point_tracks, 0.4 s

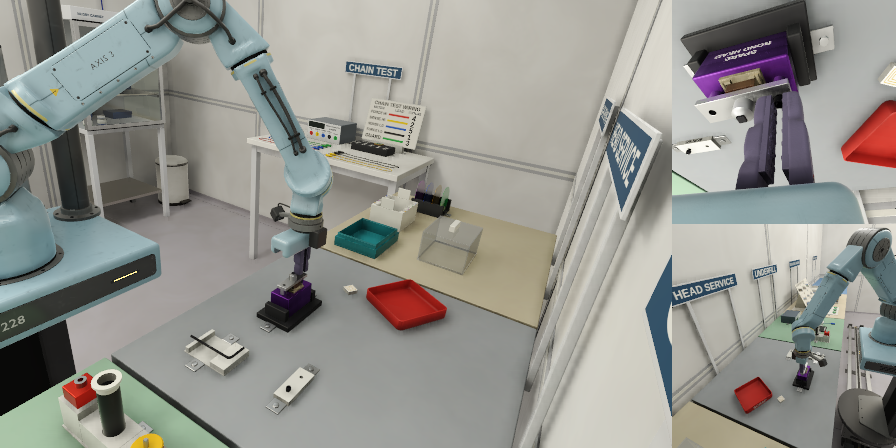R -69 86 814, -10 92 39, 55 -27 79, 6. Camera 498, 10 -91 -39
0: (305.5, 210.8, 0.767)
1: (297.3, 267.4, 0.804)
2: (305.1, 262.9, 0.825)

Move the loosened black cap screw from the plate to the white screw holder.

0: (303.8, 210.4, 0.768)
1: (300.9, 267.1, 0.806)
2: (298.5, 262.3, 0.824)
